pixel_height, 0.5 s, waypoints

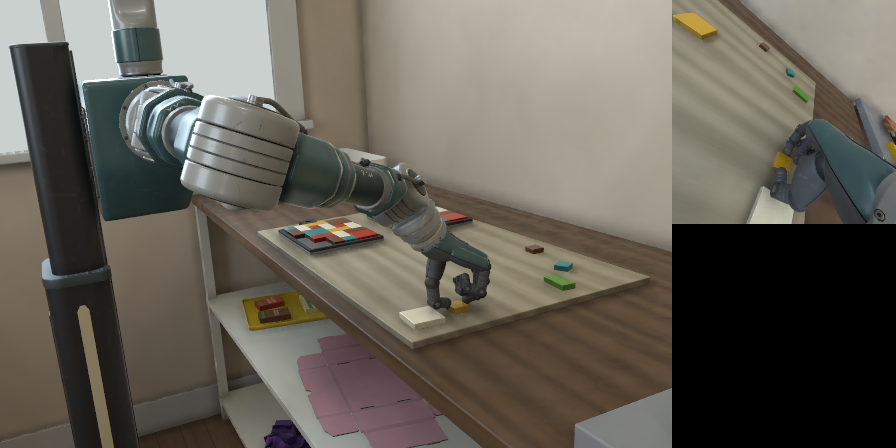R 161 384 907, 0 100 0, 94 0 34, 10, tips 18 29 107, 18 64 108, 7 44 70, -10 40 61, -21 39 55. Base. Camera 400, -2 25 97, 100 7 0

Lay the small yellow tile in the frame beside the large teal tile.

R457303023500500500490t501509496i501491496m500500494r500501496l500501497 B500500500
